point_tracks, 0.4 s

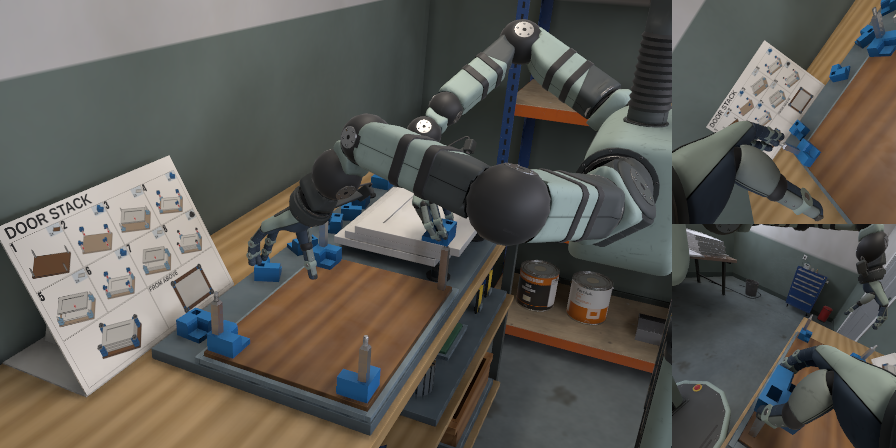R 211 10 1320, 40 90 17, -46 36 -81, 46, tips 12 9 104, 20 68 105, 6 68 105, -9 35 47. L -77 64 1078, -3 91 41, 84 24 -49, 81, tips 13 10 103, 18 -89 104, 3 -89 105, -11 -90 102. Base. Camera 716, 3 -91 -41
0: (421.3, 171.1, 1.300)
1: (450.3, 222.0, 1.347)
2: (438.9, 234.5, 1.293)
3: (0.012, 0.009, 0.104)
4: (0.020, 0.068, 0.105)
5: (0.006, 0.068, 0.105)
6: (-0.009, 0.035, 0.047)
10: (285.5, 192.5, 1.029)
11: (312.0, 272.5, 1.053)
12: (260.6, 255.1, 1.102)
13: (0.013, 0.010, 0.103)
14: (0.018, -0.089, 0.104)
15: (0.003, -0.089, 0.105)
16: (-0.011, -0.090, 0.102)
base: (0.000, 0.000, 0.000)

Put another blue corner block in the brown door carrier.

0: (420.8, 185.5, 1.313)
1: (448.8, 236.3, 1.355)
2: (440.0, 246.7, 1.313)
3: (0.014, 0.033, 0.100)
4: (0.019, 0.055, 0.103)
5: (0.005, 0.056, 0.102)
6: (-0.009, 0.035, 0.048)
10: (285.6, 192.3, 1.029)
11: (312.0, 272.4, 1.053)
12: (260.7, 255.0, 1.103)
